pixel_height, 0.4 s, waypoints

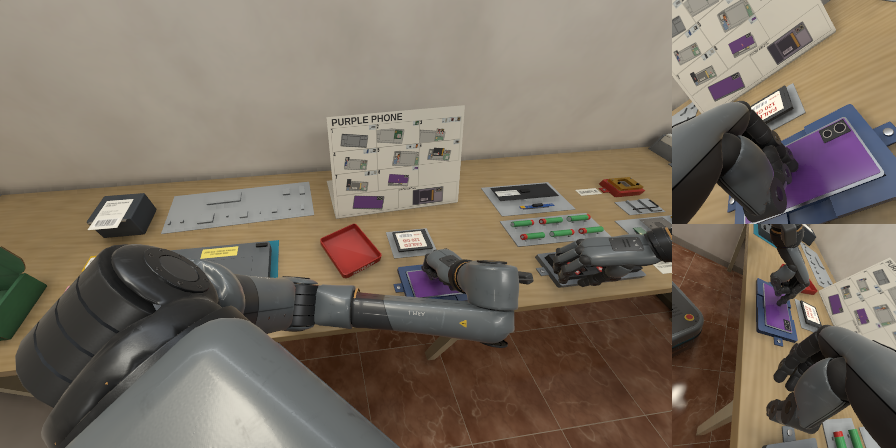R 531 507 279, 1 100 0, -93 1 38, 21, tips 17 28 124, 25 66 125, 6 66 125, -14 66 121. L 263 574 315, 7 100 3, 26 1 -96, 0, tips 23 -44 81, 24 -48 124, 6 -44 75, -13 -40 67. Base. Head 36 49. Camera 607, 0 76 66, 100 0 0

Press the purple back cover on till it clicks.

Rt500501500i500500500r500500500 L439281021t500500501i500501500m500500500r500500500 B500500500 E500500
